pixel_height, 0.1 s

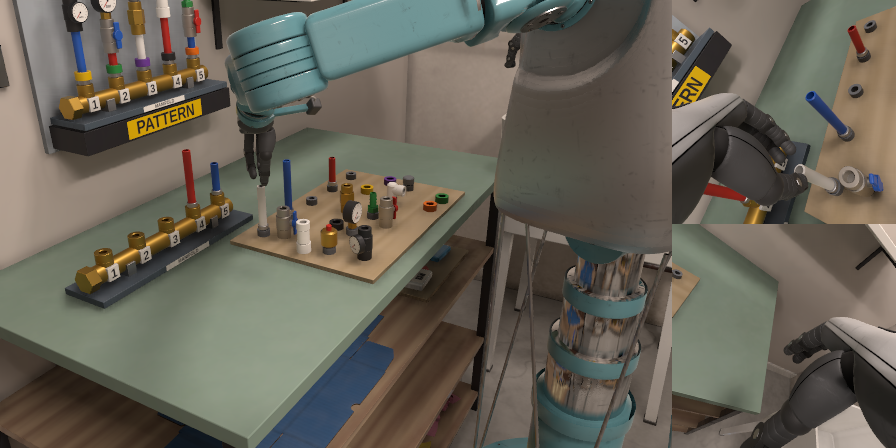R 420 268 1367, 0 100 0, -64 0 77, 96, tips 15 -12 123, 21 106 124, 4 106 125. L -139 399 1068, 0 100 0, 34 0 -94, 24, tips 15 -27 124, 21 -66 125, 4 -66 125. Base. Camera 529, 0 42 91, 100 1 0

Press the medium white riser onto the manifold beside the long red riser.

R532065261 L260173131500500500501t500501500i500500500m500501500 B500500500
